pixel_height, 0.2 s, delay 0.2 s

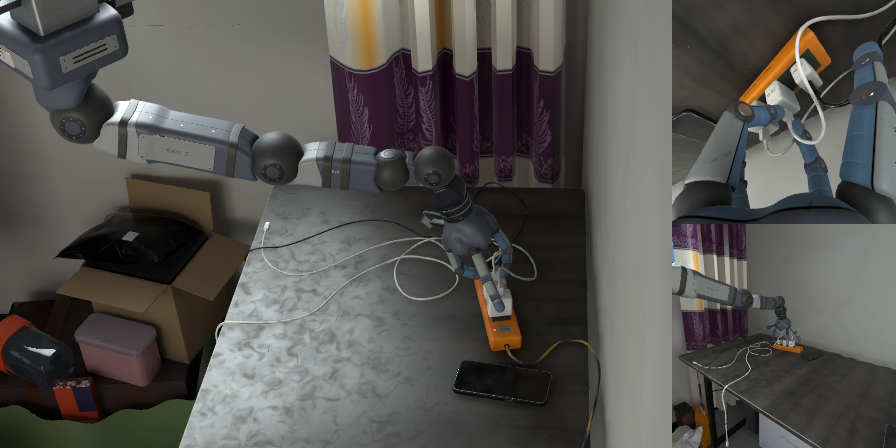R 154 1290 1561, 37 93 -4, 93 -36 5, 11, tips 0 -10 144, 96 0 143, 1 17 148, -95 0 142. Base. Camera 1373, -6 59 80, 100 10 0

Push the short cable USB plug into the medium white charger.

R491274083500500500520t500485504i518500487m499505498r480500486 B500500500
